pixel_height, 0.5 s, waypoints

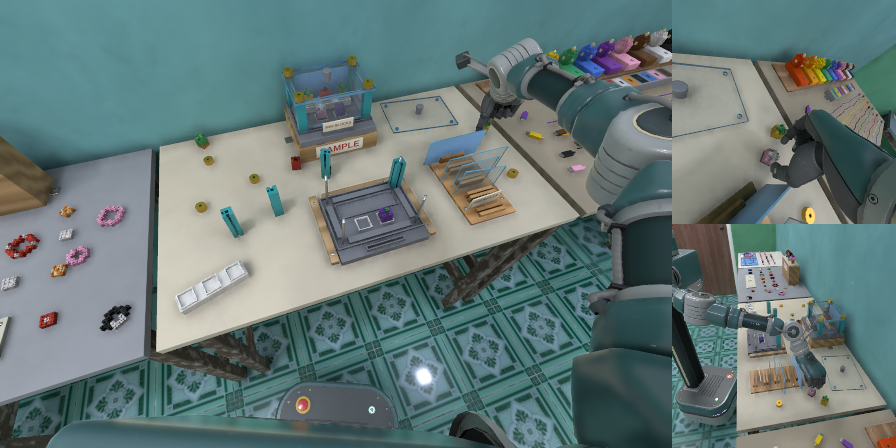R 385 479 624, 0 100 -1, 62 1 78, 19, tips 15 23 124, 15 71 126, 7 43 74, -10 40 66, -21 39 59. Base. Head 3 57. Camera 545, 0 84 55, 100 0 0

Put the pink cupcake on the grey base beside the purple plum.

R477136023501496500501t500500501i500499500m500500500r500500500l500500500
